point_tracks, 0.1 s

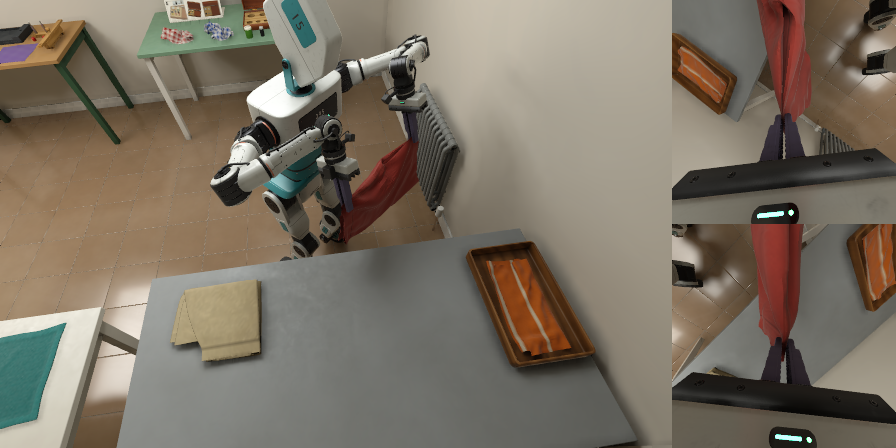R 35 -55 1030, 22 79 57, 69 29 -66, 9. L 285 -315 1199, 31 71 64, -69 -29 66, 5. Base. Camera 1143, -4 -57 -82
0: (338.1, 172.0, 0.962)
1: (343.0, 204.4, 1.039)
2: (349.5, 206.7, 1.020)
10: (407.0, 106.9, 1.123)
11: (409.5, 137.0, 1.207)
12: (415.3, 137.8, 1.191)
base: (0.000, 0.000, 0.000)

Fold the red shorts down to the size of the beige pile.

0: (337.8, 172.0, 0.961)
1: (343.2, 204.5, 1.038)
2: (348.7, 206.5, 1.021)
10: (406.7, 106.7, 1.122)
11: (409.2, 136.8, 1.207)
12: (415.3, 137.7, 1.190)
base: (-0.012, 0.000, -0.105)
